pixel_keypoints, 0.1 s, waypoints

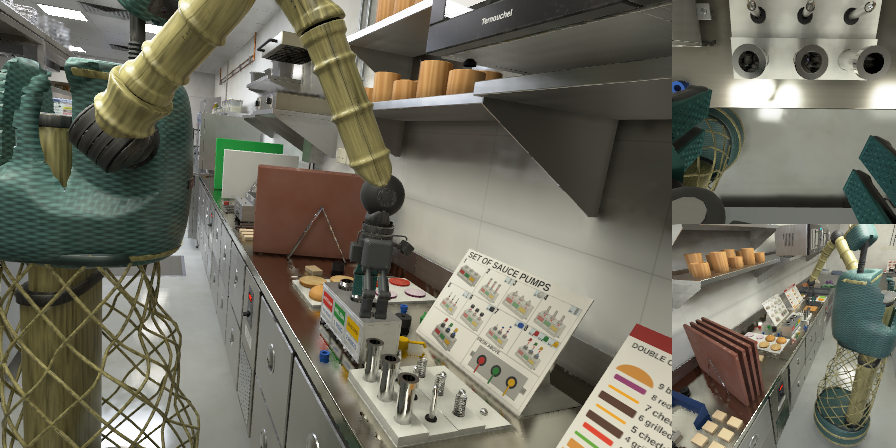R 65 169 893, -11 98 18, 8 19 -98, 112. Base. Camera 544, 11 -98 -19

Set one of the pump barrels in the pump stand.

R539537505528602509538641503 B500500500
